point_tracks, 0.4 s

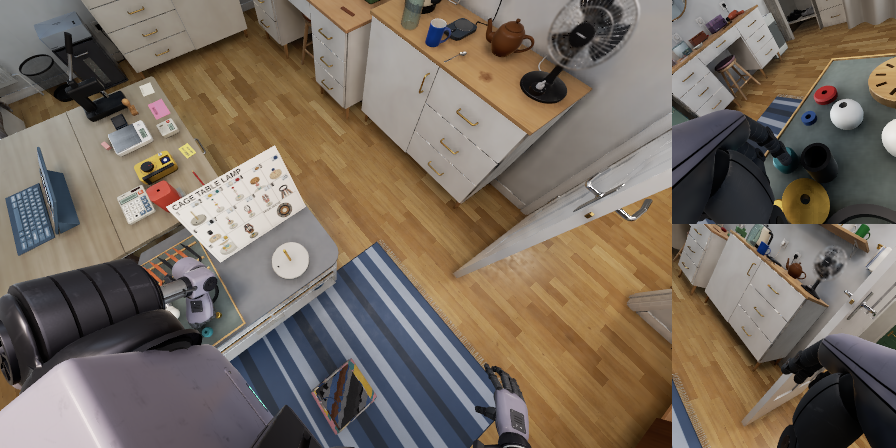R 428 473 723, 6 16 98, 39 -91 13, 96, tips 15 -12 123, 26 106 124, 5 106 125, -16 106 122, -40 102 103. L -466 314 894, -10 38 92, -6 -93 37, 39, tips 15 -9 124, 24 -84 126, 5 -44 74, -11 -40 66, -27 -38 59. Base. Head 44 67. Camera 1008, 0 -39 -92
0: (510.5, 412.1, 0.605)
1: (477.9, 408.5, 0.716)
2: (490.5, 368.1, 0.731)
3: (0.015, -0.012, 0.123)
4: (0.026, 0.106, 0.124)
5: (0.005, 0.106, 0.125)
6: (-0.016, 0.106, 0.122)
7: (-0.040, 0.102, 0.103)
10: (188.8, 309.4, 0.784)
11: (204.5, 302.8, 0.905)
12: (202.2, 320.5, 0.883)
13: (0.015, -0.009, 0.124)
14: (0.024, -0.084, 0.126)
15: (0.005, -0.044, 0.074)
16: (-0.011, -0.040, 0.066)
17: (-0.027, -0.038, 0.059)
base: (0.000, 0.000, 0.000)
head: (0.768, 1.172)

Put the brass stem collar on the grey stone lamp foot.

0: (510.5, 412.0, 0.605)
1: (477.9, 408.4, 0.716)
2: (490.5, 368.0, 0.731)
4: (0.026, 0.105, 0.124)
10: (186.5, 311.2, 0.780)
11: (205.3, 303.0, 0.903)
12: (200.6, 320.8, 0.882)
13: (0.015, -0.010, 0.124)
